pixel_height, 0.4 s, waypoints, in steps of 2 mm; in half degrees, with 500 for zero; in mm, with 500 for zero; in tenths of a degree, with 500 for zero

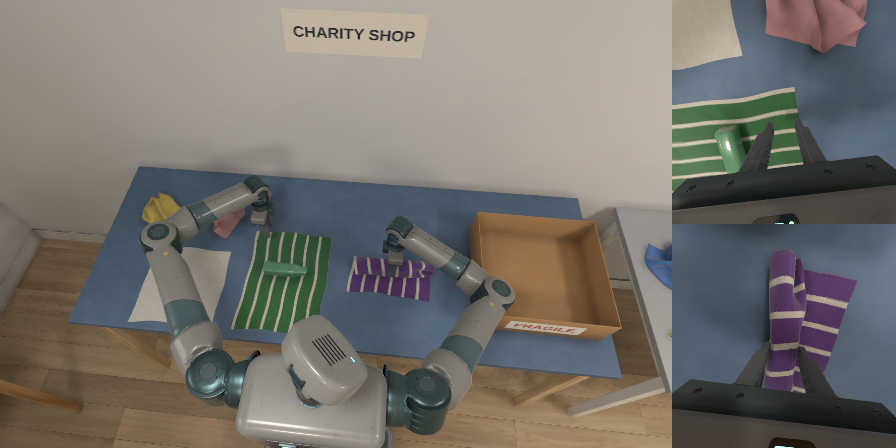R 184 1386 683, 0 100 0, -11 0 -99, 50. L -281 1342 820, 0 100 0, 11 0 99, 39. Base. Camera 2245, -1 85 53, 100 2 0

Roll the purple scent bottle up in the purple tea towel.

R391265429500500500490 L267228451 B500500500
